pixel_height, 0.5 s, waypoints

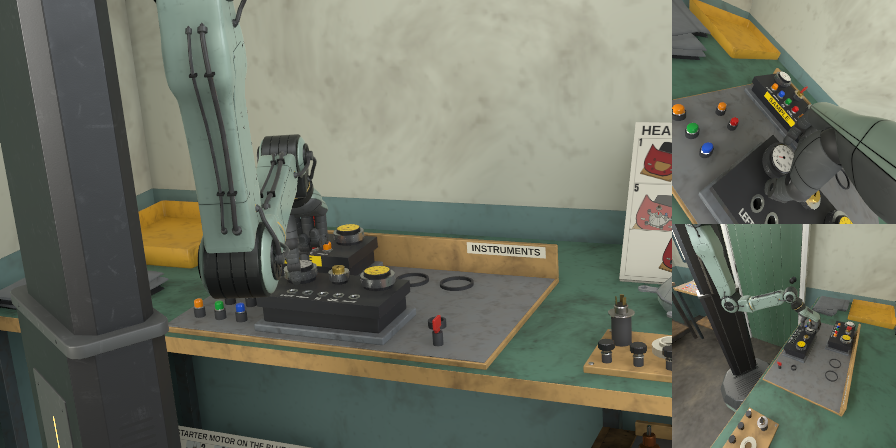R -124 643 1887, 0 100 0, 15 0 99, 44, tips 19 13 149, 19 99 150, 8 53 90, -13 49 80. Base. Camera 747, -3 29 96, 100 9 0

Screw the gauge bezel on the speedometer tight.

R300264104499430500501t500499500i500501500m500500500r500500500 B500500500
